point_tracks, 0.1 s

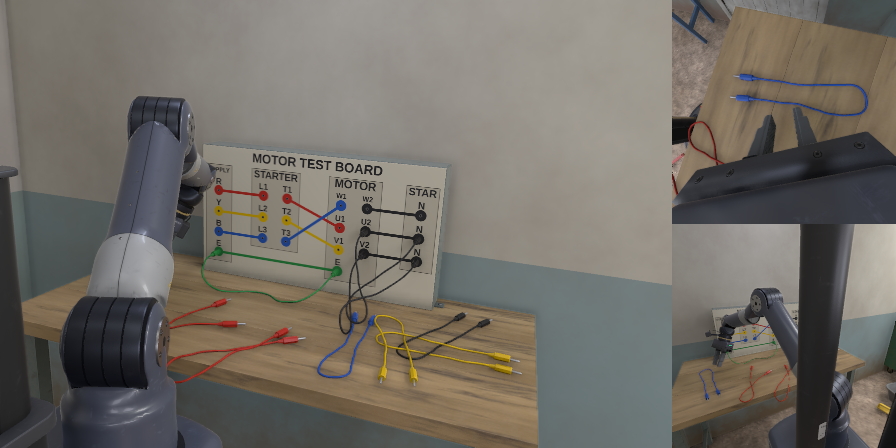R -433 76 1244, -53 85 9, -25 -25 93, 28. Base. Camera 503, 5 -97 -25
0: (173.2, 211.9, 1.234)
1: (146.3, 259.3, 1.222)
2: (147.9, 252.8, 1.267)
base: (0.000, 0.000, 0.000)

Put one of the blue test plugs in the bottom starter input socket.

0: (168.7, 212.3, 1.233)
1: (143.5, 261.0, 1.213)
2: (141.5, 254.7, 1.255)
